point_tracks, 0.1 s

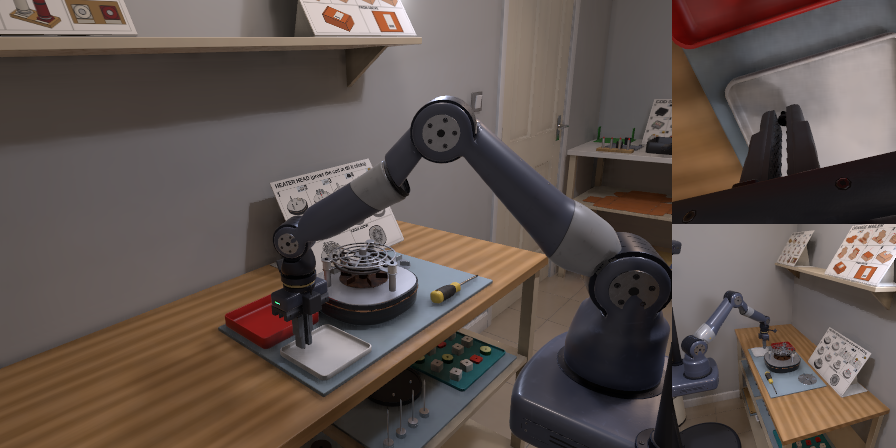R -66 236 980, 5 95 32, 71 -26 66, 8. Base. Camera 571, -5 -95 -31
0: (298.5, 285.5, 0.942)
1: (297.7, 341.5, 0.971)
2: (307.8, 335.9, 0.989)
base: (0.000, 0.000, 0.000)

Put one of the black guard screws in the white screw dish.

0: (298.7, 287.3, 0.943)
1: (299.3, 342.4, 0.974)
2: (306.6, 338.3, 0.988)
